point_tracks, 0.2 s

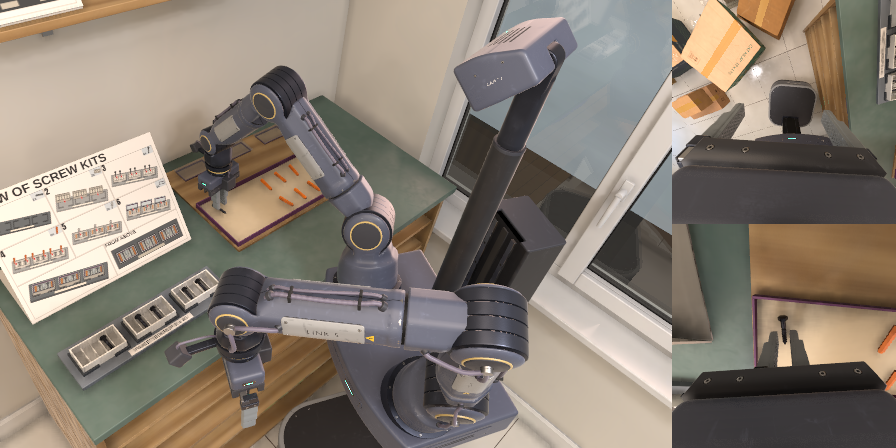R -322 -60 1538, -13 69 71, 56 -54 62, 16. L -153 254 874, -13 69 71, -35 -70 62, 110. Base. Camera 1135, 13 -69 -71
0: (217.8, 168.4, 1.452)
1: (214.4, 204.7, 1.527)
2: (223.3, 198.0, 1.549)
10: (238.4, 343.2, 0.789)
11: (228.7, 349.3, 0.914)
12: (248.3, 422.4, 0.833)
base: (0.000, 0.000, 0.000)

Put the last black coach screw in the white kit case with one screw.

0: (217.8, 172.2, 1.462)
1: (214.3, 208.1, 1.536)
2: (223.2, 201.4, 1.558)
10: (238.6, 343.2, 0.789)
11: (228.8, 349.3, 0.914)
12: (248.4, 422.4, 0.833)
